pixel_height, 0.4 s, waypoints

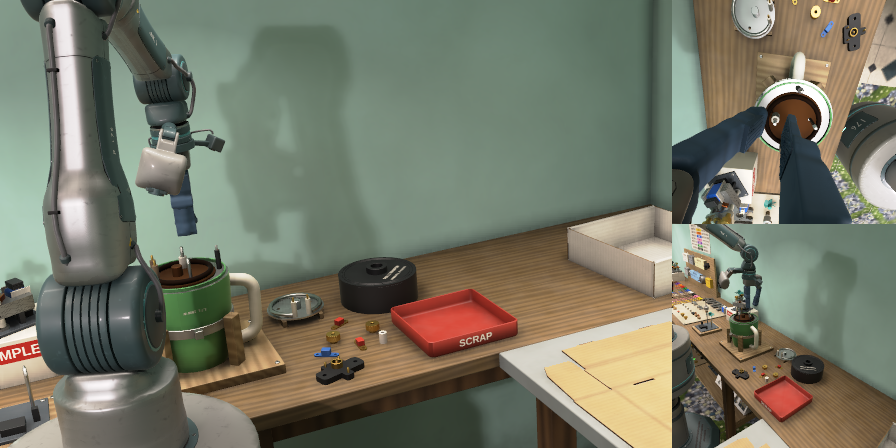R -294 437 1395, 1 100 -1, 17 -1 -99, 23. Camera 681, -3 31 95, 100 10 0

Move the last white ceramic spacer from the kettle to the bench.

R181236228500494501500
